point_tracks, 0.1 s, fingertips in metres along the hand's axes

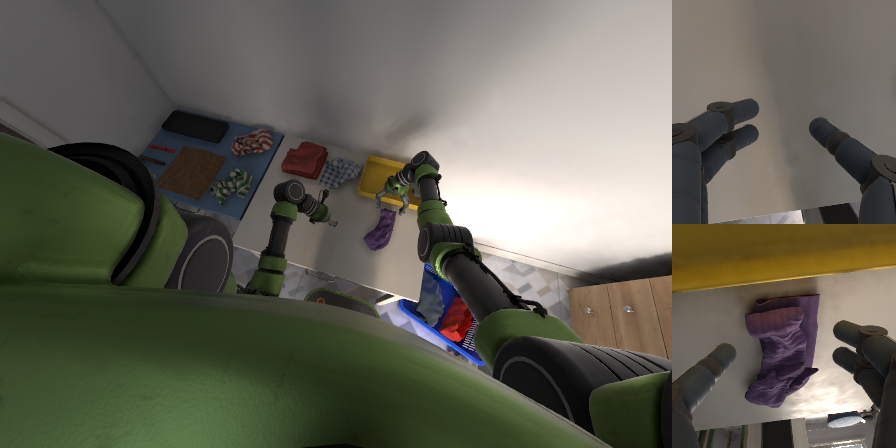R 228 -68 949, -5 68 73, 96 24 -17, 77, tips 0 -48 145, 12 47 147, -12 47 146. L -46 -16 874, 15 21 97, 87 43 -23, 40, tips 0 29 145, 12 -28 147, -12 -28 147. Base. Camera 1670, 0 -39 -92
0: (395.8, 184.0, 0.862)
1: (377.6, 204.3, 0.957)
2: (400.4, 209.6, 0.941)
3 thumb: (0.000, -0.048, 0.145)
4 index: (0.012, 0.047, 0.147)
5 middle: (-0.012, 0.047, 0.146)
10: (316.2, 211.0, 0.758)
11: (329.9, 222.3, 0.867)
12: (316.7, 215.7, 0.881)
13 thumb: (0.000, 0.029, 0.145)
14 index: (0.012, -0.028, 0.147)
15 middle: (-0.012, -0.028, 0.147)
base: (0.000, 0.000, 0.000)

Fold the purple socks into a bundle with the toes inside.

0: (395.5, 184.9, 0.866)
1: (377.4, 205.0, 0.962)
2: (400.2, 210.3, 0.945)
10: (316.3, 211.0, 0.758)
11: (329.9, 222.3, 0.867)
12: (316.7, 215.7, 0.881)
